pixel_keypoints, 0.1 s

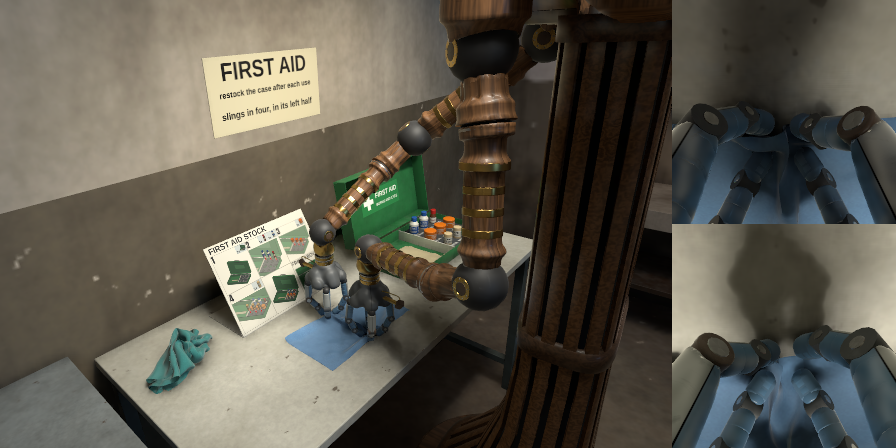R -27 285 1515, 5 92 39, 100 -6 1, 22, tips 0 -19 179, 25 0 179, 1 23 179, -24 0 178. L 104 327 1400, 4 91 41, 3 41 -91, 30, tips 0 21 179, 26 0 179, 0 -29 179, -27 0 180. Base. Camera 1678, -5 -92 -40

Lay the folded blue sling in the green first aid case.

R490581499487629499497628499t500505500i495500500m499494500r504500501 L532609502533664506531652500t500495500i495500500m500505500r507500499 B500500500
